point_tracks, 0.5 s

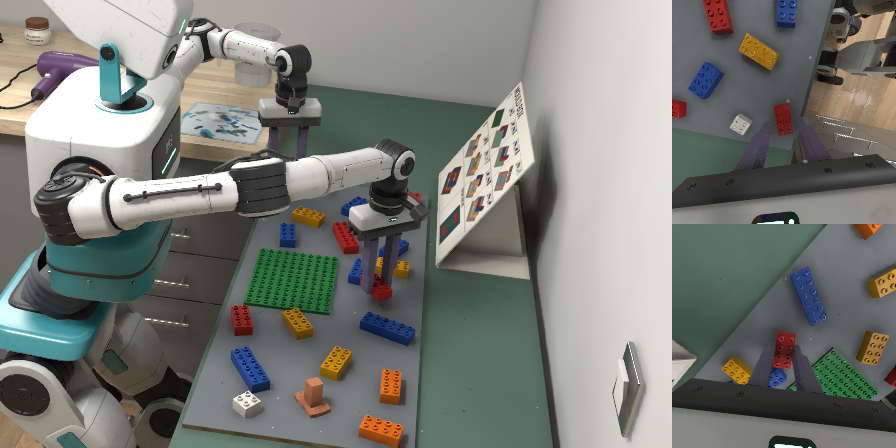R 76 111 1775, -9 86 50, -87 18 -46, 30. L -112 -118 2110, -9 86 50, -96 5 -26, 48. Base. Camera 1024, 9 -86 -50
0: (382.9, 227.2, 1.715)
1: (386.9, 279.4, 1.786)
2: (364.1, 285.0, 1.763)
10: (288.1, 120.6, 2.050)
11: (269.7, 170.6, 2.101)
12: (299.6, 169.4, 2.118)
base: (0.000, 0.000, 0.000)

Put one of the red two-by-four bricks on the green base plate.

0: (361.9, 202.9, 1.731)
1: (361.9, 254.7, 1.805)
2: (348.1, 262.1, 1.777)
10: (288.1, 120.6, 2.050)
11: (269.7, 170.6, 2.101)
12: (299.6, 169.4, 2.119)
